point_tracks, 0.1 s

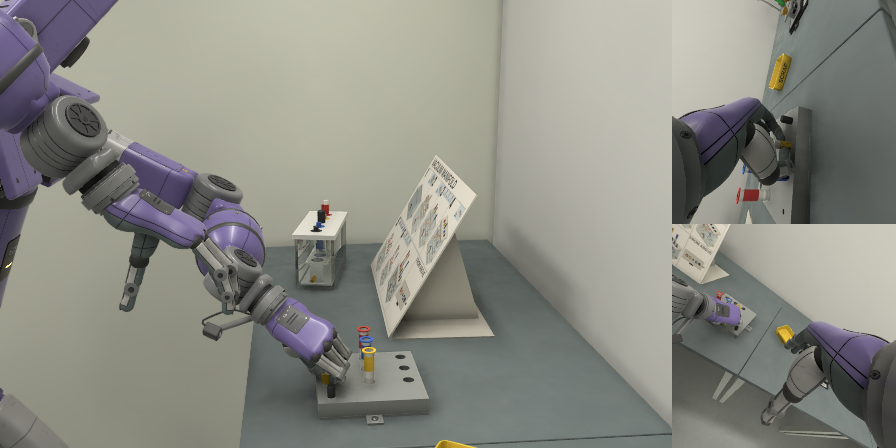R -184 88 833, 2 97 26, 100 -3 5, 96, tips 15 -12 123, 21 106 124, 4 106 125, -13 107 122. L -1 237 1082, 51 73 45, -62 -5 78, 3, tips 18 -33 106, 19 -58 107, 7 -44 72, -10 -40 65. Base. Camera 537, -2 -97 -26
0: (169.6, 198.5, 0.802)
1: (127.0, 300.6, 0.830)
2: (227.5, 297.0, 0.836)
3: (0.015, -0.012, 0.123)
4: (0.021, 0.106, 0.124)
5: (0.004, 0.106, 0.125)
6: (-0.013, 0.107, 0.122)
10: (291.6, 326.5, 1.027)
11: (329.5, 377.5, 1.091)
12: (338.7, 380.9, 1.073)
13: (0.018, -0.033, 0.106)
14: (0.019, -0.058, 0.107)
15: (0.007, -0.044, 0.072)
16: (-0.010, -0.040, 0.065)
base: (0.000, 0.000, 0.000)

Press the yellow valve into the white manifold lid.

0: (169.7, 198.5, 0.801)
1: (127.1, 300.6, 0.829)
2: (227.5, 297.0, 0.836)
10: (291.4, 316.5, 1.025)
11: (329.9, 368.3, 1.087)
12: (338.3, 371.2, 1.071)
13: (0.017, -0.035, 0.105)
14: (0.018, -0.055, 0.107)
15: (0.007, -0.044, 0.070)
16: (-0.010, -0.040, 0.062)
